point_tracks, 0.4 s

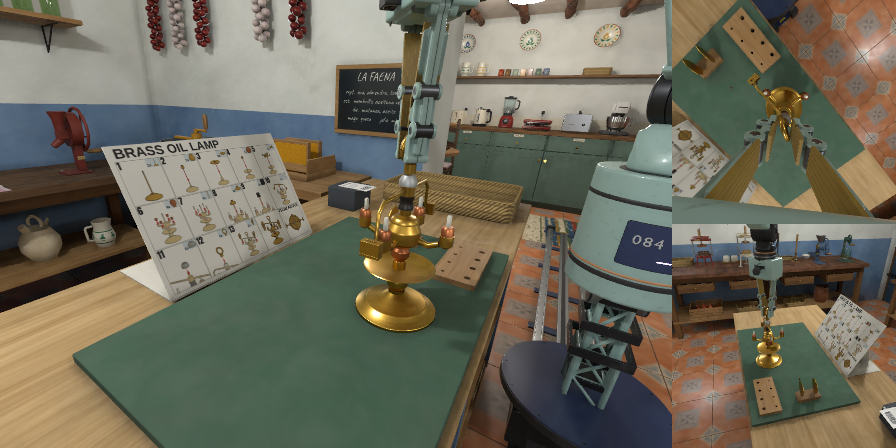R 113 -117 481, -3 94 35, 14 35 -93, 25. Camera 355, 3 -94 -35
0: (421.5, 52.4, 0.439)
1: (406.2, 141.7, 0.502)
2: (417.2, 145.6, 0.460)

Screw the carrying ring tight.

0: (421.6, 52.4, 0.439)
1: (409.2, 142.7, 0.491)
2: (413.9, 144.4, 0.472)
